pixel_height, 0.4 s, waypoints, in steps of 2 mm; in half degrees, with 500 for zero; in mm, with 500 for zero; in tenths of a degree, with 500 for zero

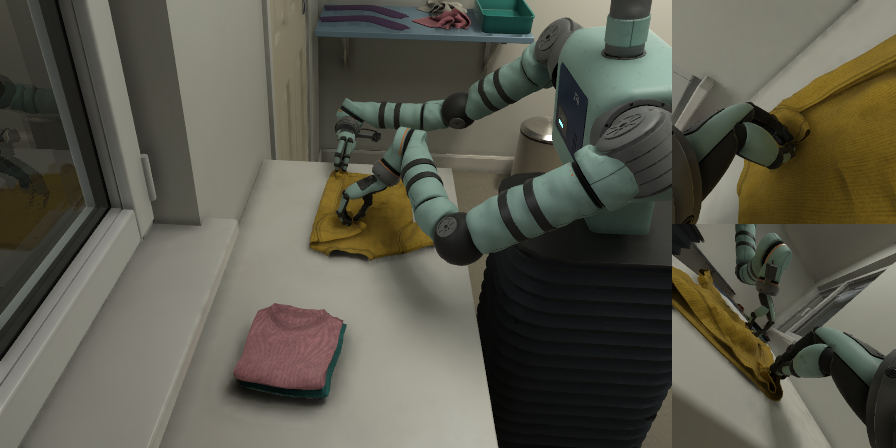R 22 713 1250, -19 70 -68, -8 -71 -70, 0, tips 11 40 104, 18 37 104, 2 40 106. L 47 725 1044, -8 100 -3, 95 9 30, 4, tips 14 -35 100, 17 -49 103, 3 -55 104. Base. Camera 1542, 1 58 82, 100 -1 0

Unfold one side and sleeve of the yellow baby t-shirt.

R341167415500500500501t504517494i497491495m502493496 L351219408499500503496t500493498i500506499m500506499 B500500500
